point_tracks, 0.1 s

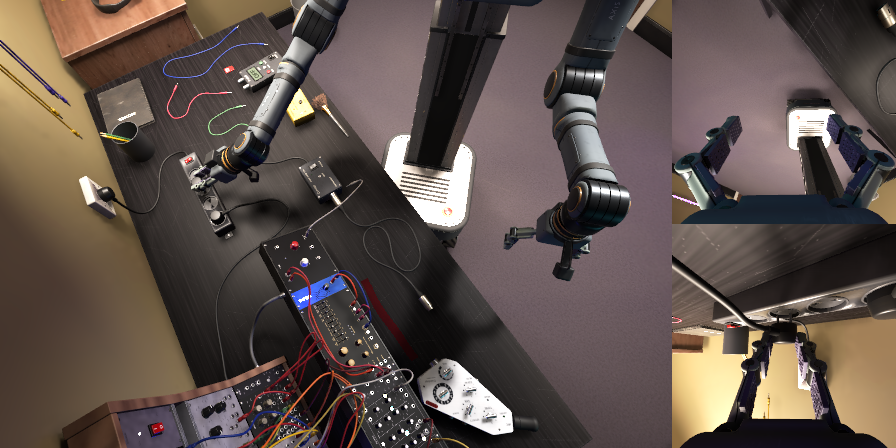R -374 -120 995, -77 26 59, -1 91 -41, 30. L 426 57 777, 8 39 92, -97 -20 16, 106. Camera 920, -7 -39 -92
0: (224.3, 164.0, 0.924)
1: (200.1, 171.5, 1.005)
2: (197.2, 187.4, 0.985)
10: (562.0, 228.5, 0.667)
11: (503.4, 243.5, 0.788)
12: (565.6, 256.0, 0.767)

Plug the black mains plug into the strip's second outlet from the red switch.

0: (224.4, 164.4, 0.925)
1: (200.0, 173.4, 1.004)
2: (197.6, 186.2, 0.988)
10: (562.1, 228.3, 0.668)
11: (503.4, 243.5, 0.788)
12: (565.6, 255.9, 0.767)
